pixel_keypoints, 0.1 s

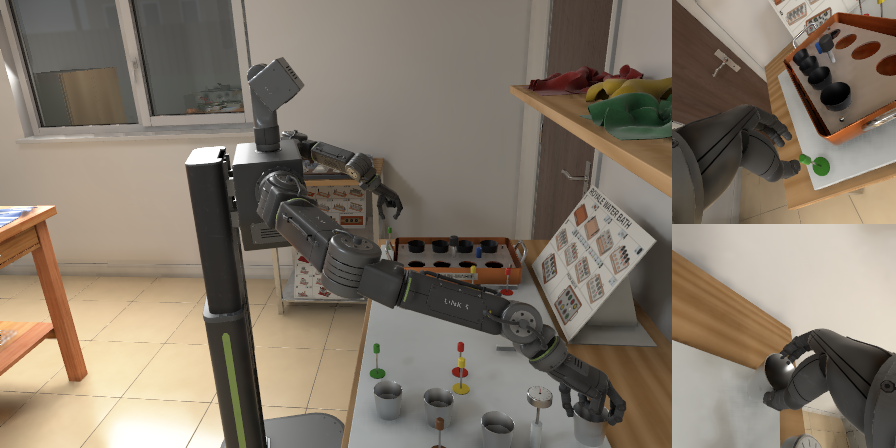R 428 318 847, 22 94 26, 86 -5 -51, 49, tips 13 10 105, 20 71 106, 5 71 105, -8 34 49, -18 33 44. L 181 -27 1708, 5 94 35, -100 6 -1, 27, tips 13 -20 104, 20 -60 105, 5 -59 105, -8 -34 56, -18 -33 50. Base. Camera 709, -6 -94 -35

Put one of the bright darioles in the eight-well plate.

R735638544724727537758730549t501512499i499494500m500494499r500501499l500501499 L551436500546487500557486500t500501500i500500500m500500500r501500500l500500500 B500500500
